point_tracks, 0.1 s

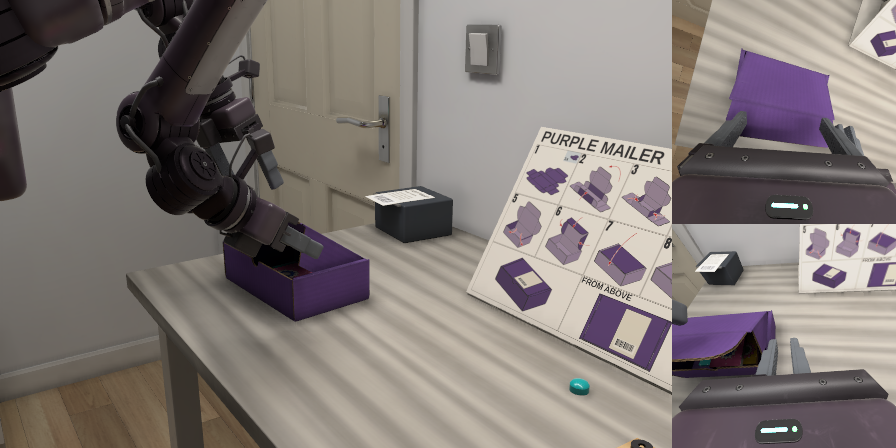R -39 30 943, 66 39 64, 60 24 -77, 18. L -127 -66 1046, 37 85 36, 66 3 -75, 106. Base. Camera 1269, -2 -96 -30
0: (239.3, 209.2, 0.866)
1: (298.1, 241.4, 0.957)
2: (314.0, 248.8, 0.928)
10: (215.4, 106.0, 1.003)
11: (275.5, 178.3, 0.999)
12: (227.3, 180.0, 1.093)
base: (0.000, 0.000, 0.000)

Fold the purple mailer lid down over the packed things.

0: (260.2, 202.0, 0.864)
1: (310.1, 239.1, 0.959)
2: (327.7, 246.7, 0.931)
10: (213.2, 112.3, 1.002)
11: (272.3, 185.3, 0.996)
12: (225.4, 186.3, 1.091)
